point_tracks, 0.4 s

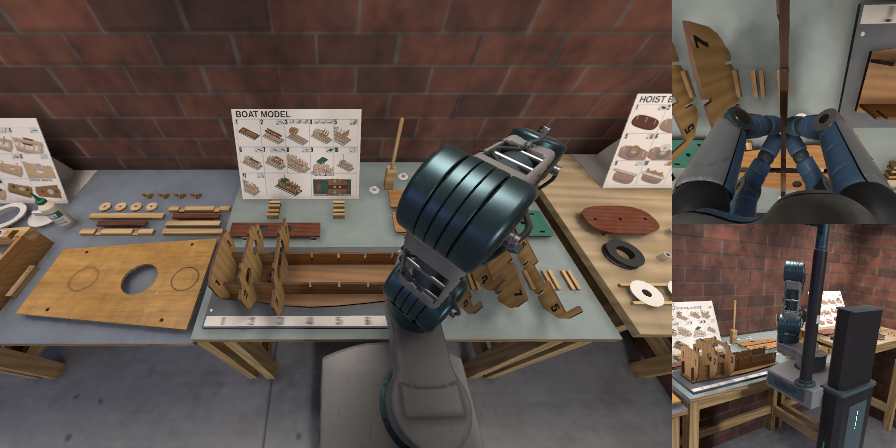R 332 46 654, 3 60 80, -70 -56 45, 8, tips 0 -14 156, 13 0 156, 0 13 156, -15 0 156. Base. Head 0 52. Camera 665, 0 -62 -78
0: (491.6, 210.8, 0.558)
1: (475.5, 245.1, 0.648)
2: (465.0, 238.4, 0.661)
3: (0.000, -0.014, 0.156)
4: (0.013, 0.000, 0.156)
5: (0.000, 0.013, 0.156)
6: (-0.015, 0.000, 0.156)
base: (0.000, 0.000, 0.000)
head: (0.001, 0.899)

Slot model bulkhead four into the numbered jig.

0: (446.5, 194.9, 0.560)
1: (434.7, 231.0, 0.651)
2: (427.7, 226.4, 0.660)
3: (0.000, -0.003, 0.149)
4: (-0.004, 0.000, 0.146)
5: (0.000, -0.007, 0.146)
6: (0.004, 0.000, 0.146)
